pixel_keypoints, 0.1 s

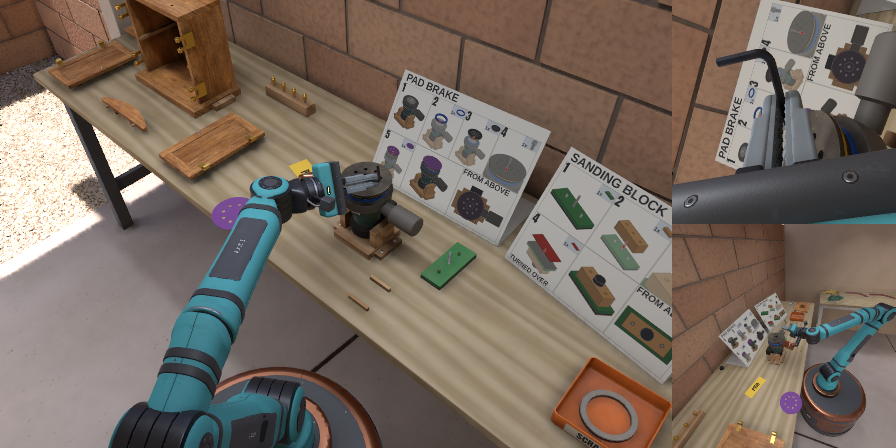R 75 -93 1263, 93 -21 31, 16 97 16, 5. Base. Camera 1084, -5 -70 -71

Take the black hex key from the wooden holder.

R483445510530414515533425509 B500500500
